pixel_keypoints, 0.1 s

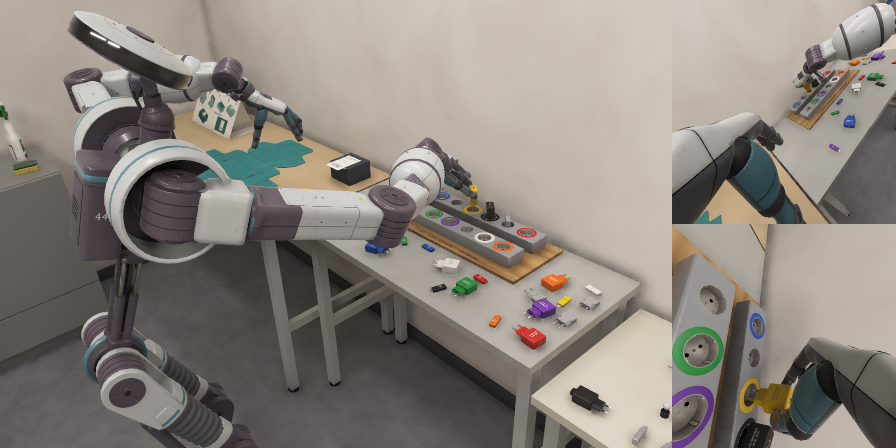R 434 -111 1888, 77 60 22, 13 -49 86, 23, tips 22 27 153, 23 84 155, 8 56 78. L -189 -270 1882, 9 86 50, -96 21 -19, 119, tips 22 14 152, 30 -130 154, 6 -130 154. Base. Camera 1008, -9 -86 -50

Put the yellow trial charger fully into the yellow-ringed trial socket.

R606419504634457507633451500t503530492i504473491m500500500 L435319500
